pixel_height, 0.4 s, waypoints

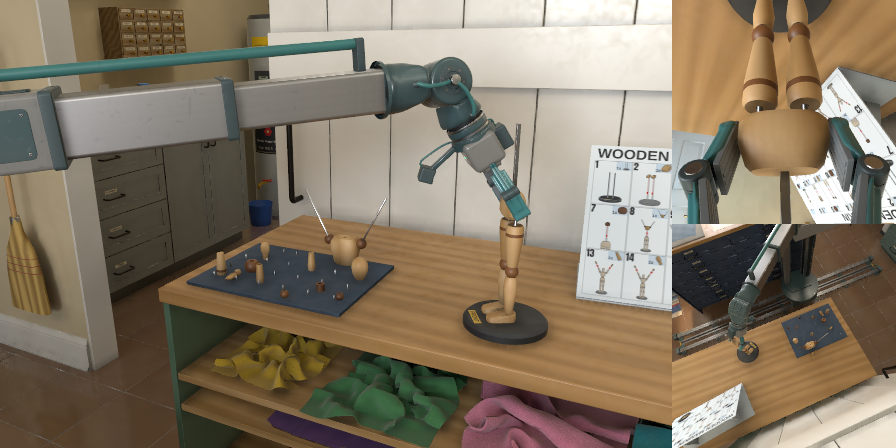R 280 260 913, 53 85 0, 0 0 100, 62. Base. Camera 474, 0 30 95, 100 2 0

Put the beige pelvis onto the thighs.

R512210204500500500490 B500500500
